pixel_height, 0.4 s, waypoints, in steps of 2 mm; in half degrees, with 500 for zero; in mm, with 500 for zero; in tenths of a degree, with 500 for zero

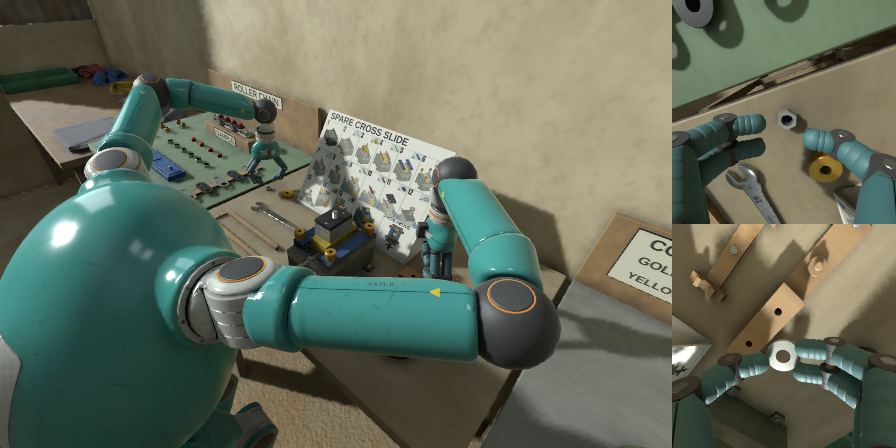R 212 526 521, 0 100 0, 3 0 -100, 20, tips 0 -21 130, 12 17 131, -12 15 130. L -220 581 989, -7 100 -3, 92 7 39, 30, tips 0 25 130, 12 -23 131, -12 -23 131. Base. Camera 1453, 1 61 79, 100 -2 0

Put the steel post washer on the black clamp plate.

R378230496500453500485t500508496i500494497m500496498 L266181436500500500499t500500500i500500500m500500500 B500500500
